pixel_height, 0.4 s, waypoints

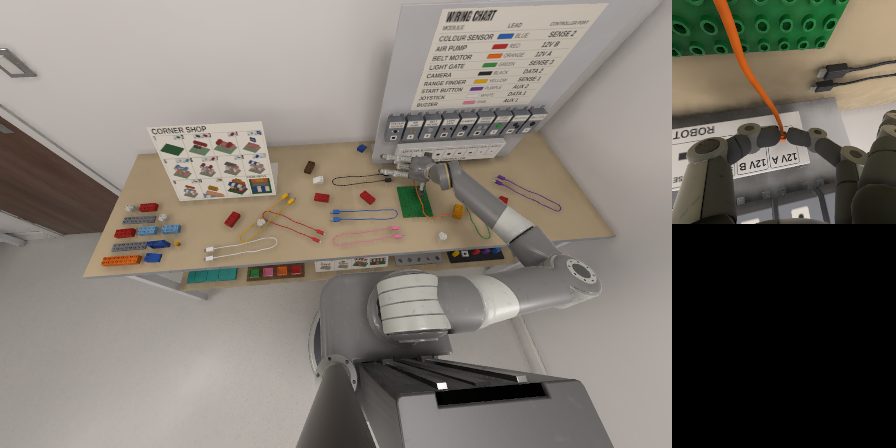R 315 754 698, -22 62 75, -97 -21 -11, 6, tips 0 -16 157, 30 125 157, 0 13 159, -30 124 157. Base. Head -4 62. Camera 823, 0 88 47, 100 0 0

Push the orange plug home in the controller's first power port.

R405163069500500500501t500500501i500501499m500501502r500500499 B500500500 E501500
